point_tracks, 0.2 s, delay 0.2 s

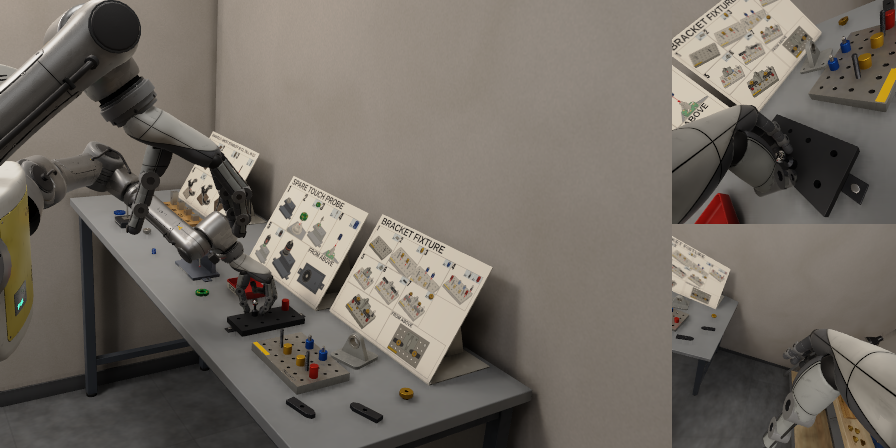R -183 -2 857, -8 95 31, 97 0 23, 104, tips 9 -10 133, 25 112 135, 7 113 135, -11 113 131. L -210 218 1819, -7 95 30, -99 -5 -10, 23, tips 15 -31 134, 26 -70 136, 7 -70 135, -11 -44 71. Base. Camera 815, 7 -95 -31
0: (186.6, 123.7, 0.820)
1: (132.8, 221.0, 0.843)
2: (236.4, 221.4, 0.871)
3: (0.009, -0.010, 0.133)
4: (0.025, 0.112, 0.135)
5: (0.007, 0.113, 0.135)
6: (-0.011, 0.113, 0.131)
10: (255.7, 264.0, 1.783)
11: (245.5, 306.9, 1.817)
12: (262.2, 307.4, 1.822)
13: (0.015, -0.031, 0.134)
14: (0.026, -0.070, 0.136)
15: (0.007, -0.070, 0.135)
16: (-0.011, -0.044, 0.071)
base: (0.000, 0.000, 0.000)

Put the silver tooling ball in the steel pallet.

0: (186.6, 123.8, 0.820)
1: (132.9, 221.0, 0.843)
2: (236.4, 221.4, 0.872)
10: (256.1, 264.4, 1.781)
11: (246.0, 307.2, 1.816)
12: (262.6, 307.8, 1.820)
13: (0.016, -0.031, 0.134)
14: (0.026, -0.071, 0.135)
15: (0.007, -0.071, 0.136)
